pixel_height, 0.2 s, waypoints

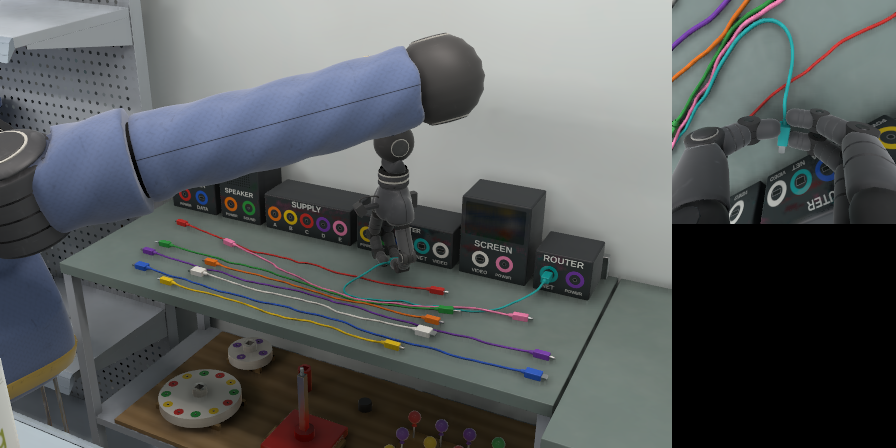R 101 798 1504, 0 100 1, -38 -1 92, 5, tips 0 -15 158, 15 11 159, -15 14 160. Base. Camera 824, -1 42 91, 100 2 0

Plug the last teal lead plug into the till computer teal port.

R392258040500500500495t500522485i500483489m500480488 B500500500
